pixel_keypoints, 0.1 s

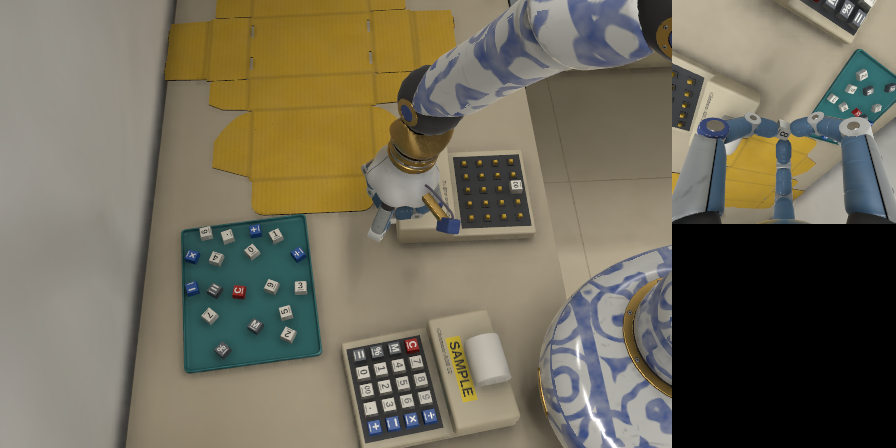R 71 -11 954, -12 48 87, -99 -1 -14, 17, tips 0 -16 132, 15 8 132, -15 8 133. Base. Camera 974, -4 -47 -88

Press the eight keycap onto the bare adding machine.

R606376520591451517576451519t500503498i494498496m506497496 B500500500
